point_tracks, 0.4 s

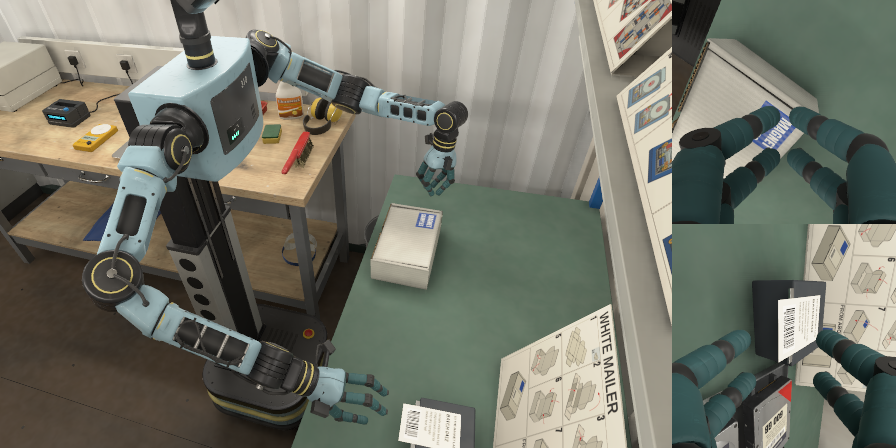R 68 350 892, 85 44 29, 51 -55 -66, 46, tips 19 -32 131, 19 31 131, -19 31 131, -19 -31 131. L 275 -104 1317, -8 76 64, 96 -12 26, 6, tips 18 11 131, 19 -11 131, -19 -11 131, -19 10 131. Base. Camera 1846, -6 -74 -67
0: (316.9, 383.0, 0.858)
1: (361.0, 409.2, 0.914)
2: (380.3, 399.3, 0.870)
3: (0.019, -0.032, 0.131)
4: (0.019, 0.031, 0.131)
5: (-0.019, 0.031, 0.131)
6: (-0.019, -0.031, 0.131)
10: (441.1, 150.3, 1.240)
11: (435.7, 186.2, 1.321)
12: (427.6, 187.1, 1.314)
13: (0.018, 0.011, 0.131)
14: (0.019, -0.011, 0.131)
15: (-0.019, -0.011, 0.131)
16: (-0.019, 0.010, 0.131)
base: (0.000, 0.000, 0.000)

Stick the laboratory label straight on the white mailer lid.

0: (321.2, 392.1, 0.882)
1: (372.2, 414.8, 0.921)
2: (384.4, 404.8, 0.882)
3: (0.019, -0.026, 0.131)
4: (0.019, 0.026, 0.131)
5: (-0.019, 0.026, 0.131)
6: (-0.019, -0.026, 0.131)
10: (441.1, 150.2, 1.240)
11: (435.7, 186.1, 1.321)
12: (427.5, 187.1, 1.314)
16: (-0.019, 0.011, 0.131)
